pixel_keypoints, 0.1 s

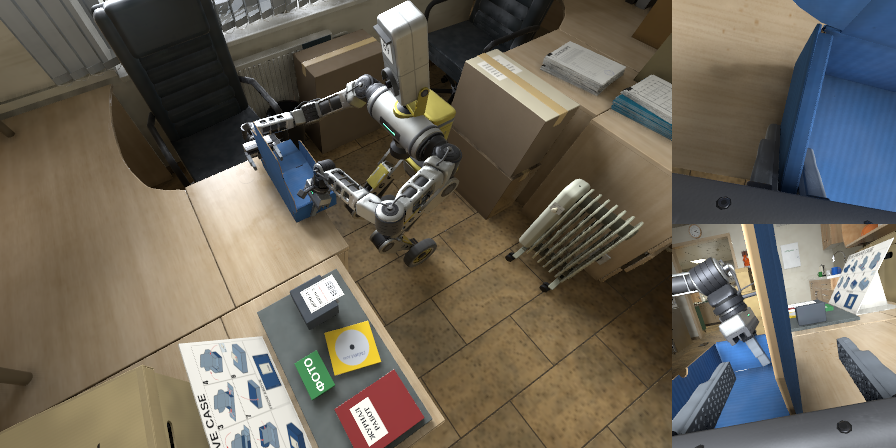R -264 -240 1266, 48 71 -52, -88 40 -27, 96. L -91 -48 1250, -26 64 72, -49 -73 47, 9. Base. Camera 1806, -4 -53 -85

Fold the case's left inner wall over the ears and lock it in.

R418373501443395510416411510 L482447503475479501476483505 B500500500
